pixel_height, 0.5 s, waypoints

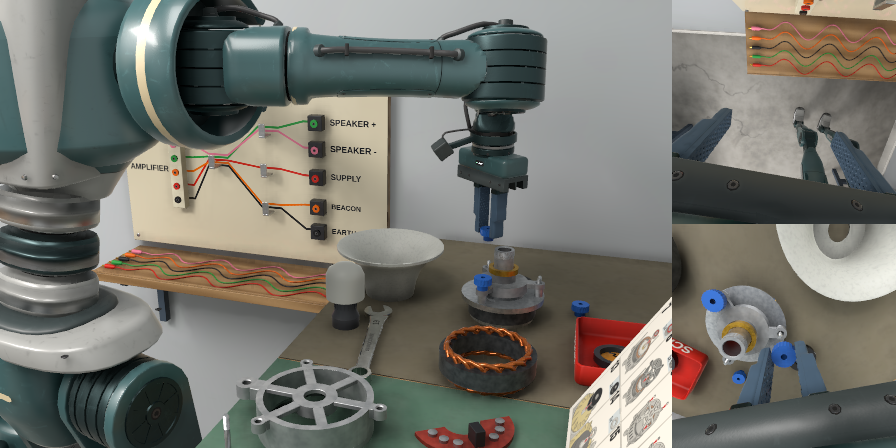R 235 354 1055, 1 100 1, -47 0 88, 25. L -448 230 1414, 0 100 0, 86 0 -51, 110. Base. Camera 481, 0 31 95, 100 2 0

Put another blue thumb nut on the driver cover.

R489232119499443500494 L114117251500500500500 B500500500
